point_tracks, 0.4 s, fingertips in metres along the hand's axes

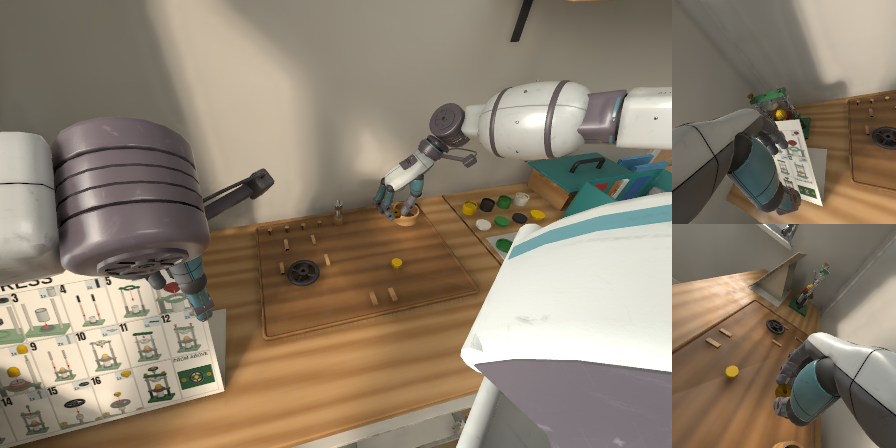R 168 -35 827, 0 74 67, -97 15 -17, 20, tips 21 38 153, 33 78 153, 8 80 154. L -211 92 414, 0 75 66, 78 41 -46, 72, tips 22 -14 154, 34 -106 155, 9 -106 155. Base. Head -52 42. Camera 639, 0 -75 -66
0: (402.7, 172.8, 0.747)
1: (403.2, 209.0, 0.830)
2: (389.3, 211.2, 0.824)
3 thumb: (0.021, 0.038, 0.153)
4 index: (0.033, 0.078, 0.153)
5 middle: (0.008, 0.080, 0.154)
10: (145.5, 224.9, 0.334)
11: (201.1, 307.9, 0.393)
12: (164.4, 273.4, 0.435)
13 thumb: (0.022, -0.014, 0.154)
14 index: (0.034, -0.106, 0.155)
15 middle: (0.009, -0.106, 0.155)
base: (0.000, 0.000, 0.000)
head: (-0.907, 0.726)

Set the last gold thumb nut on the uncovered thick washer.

0: (365.2, 156.8, 0.687)
1: (366.6, 197.9, 0.770)
2: (357.4, 199.8, 0.764)
3 thumb: (0.021, 0.047, 0.150)
4 index: (0.033, 0.076, 0.153)
5 middle: (0.009, 0.075, 0.152)
10: (145.5, 224.9, 0.335)
11: (196.8, 303.7, 0.398)
12: (168.1, 276.6, 0.431)
13 thumb: (0.022, -0.021, 0.154)
14 index: (0.034, -0.098, 0.155)
15 middle: (0.009, -0.094, 0.155)
